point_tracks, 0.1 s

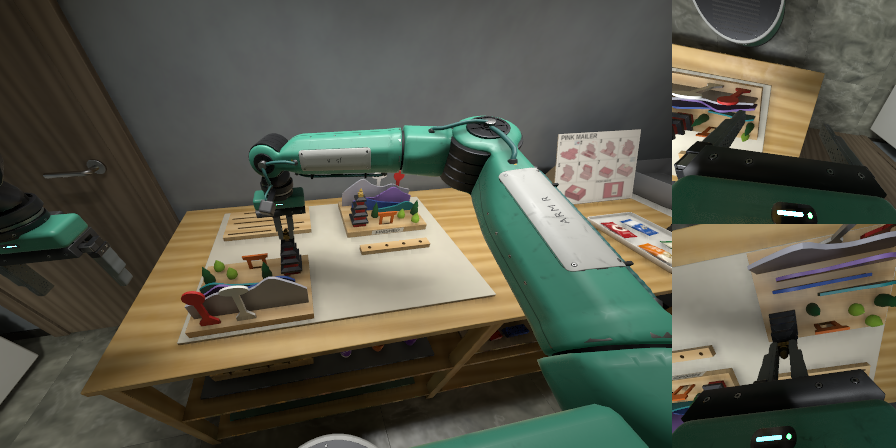R -130 24 584, 0 78 63, -98 11 -14, 15. L -419 96 373, 0 77 63, -99 10 -12, 110. Base. Head -9 39. Camera 566, 0 -77 -63
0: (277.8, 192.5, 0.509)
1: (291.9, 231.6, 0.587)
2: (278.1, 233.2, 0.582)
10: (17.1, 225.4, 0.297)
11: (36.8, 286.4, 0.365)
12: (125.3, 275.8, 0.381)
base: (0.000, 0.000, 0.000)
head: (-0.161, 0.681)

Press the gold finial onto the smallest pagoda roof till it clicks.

0: (278.4, 193.6, 0.511)
1: (290.5, 232.7, 0.588)
2: (280.4, 233.8, 0.584)
10: (17.3, 225.3, 0.297)
11: (36.8, 286.3, 0.365)
12: (125.4, 275.8, 0.381)
